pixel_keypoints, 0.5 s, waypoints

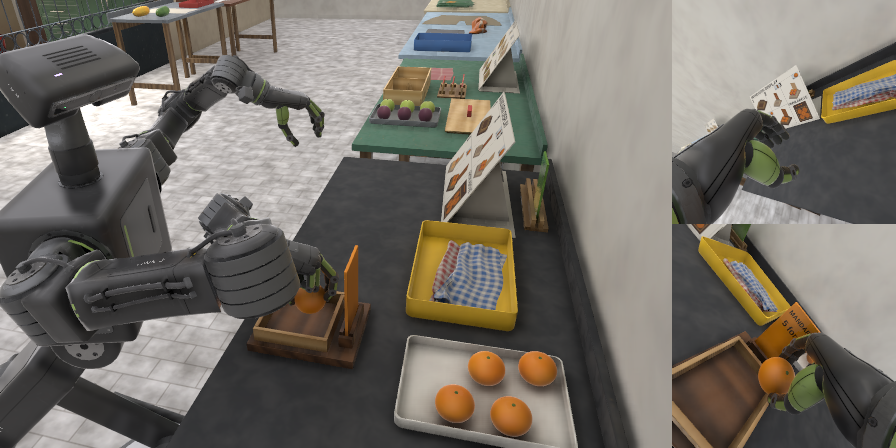R -49 132 939, 19 88 44, 98 -20 -3, 50, tips 15 13 124, 24 80 125, 7 77 125, -10 43 56, -22 41 51. L -71 -208 1193, 32 77 55, -92 40 -2, 42, tips 15 -18 125, 21 -75 125, 4 -75 125, -12 -75 121, -28 -78 109. Base. Camera 711, -2 -86 -51

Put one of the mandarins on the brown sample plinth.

R459531507459617506488609507t502523496i499489499m500489497r500500500l501499501 L451298500459374500479361500t500501500i500500500r500500500l500500500 B500500500
